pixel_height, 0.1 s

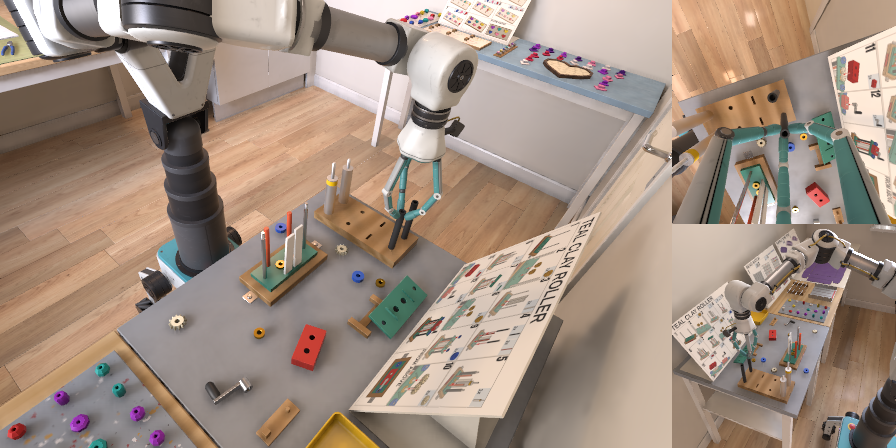R 181 501 570, 0 100 0, 5 0 -100, 10, tips 0 -11 199, 10 7 199, -10 5 199. Base. Camera 637, 7 69 72, 100 -10 0

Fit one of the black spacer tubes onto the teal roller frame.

R395199172500496500490t500504499i493495498m508497498 B500500500
